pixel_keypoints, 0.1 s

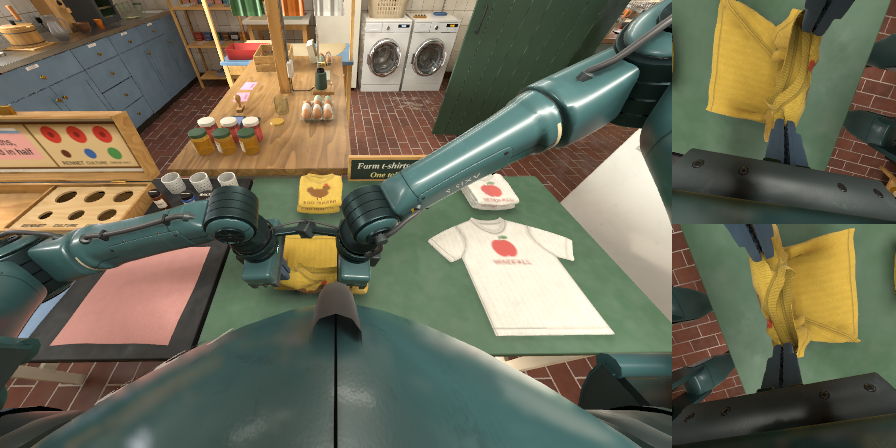R 14 102 464, -14 55 82, 1 -83 55, 2. L -109 102 469, 13 55 83, 1 83 -55, 3. Base. Head 0 50. Camera 552, 0 -64 -77

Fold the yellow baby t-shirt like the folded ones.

R518500476506550490506539482 L422499479446550491447538483 B500500500
